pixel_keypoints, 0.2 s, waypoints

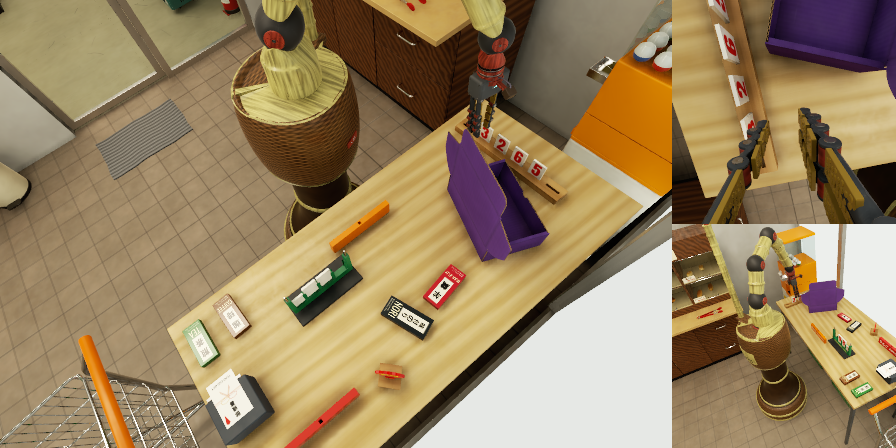R 428 -293 1110, 18 54 82, -88 47 -12, 34. Base. Camera 1870, -14 -45 -88

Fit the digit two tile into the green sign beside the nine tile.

R668303493666343500652357498 B500500500
